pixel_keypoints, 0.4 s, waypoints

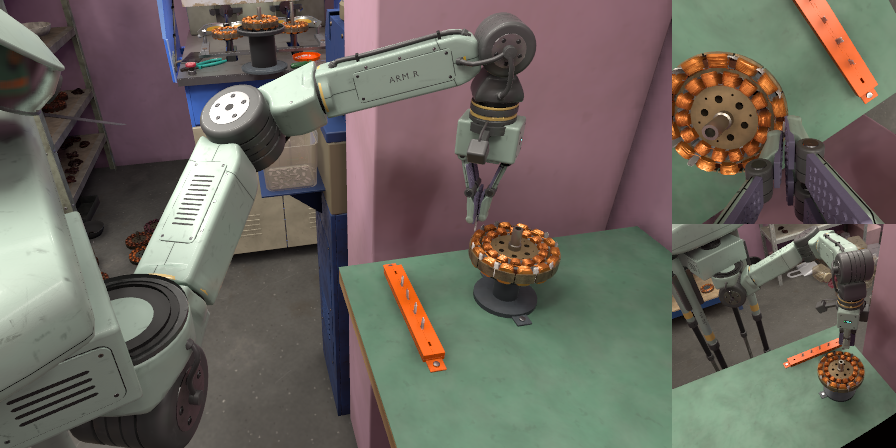R 221 -23 781, 3 84 54, -89 -23 40, 1. Camera 557, -3 -84 -54

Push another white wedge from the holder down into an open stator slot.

R651371502646480503635477501
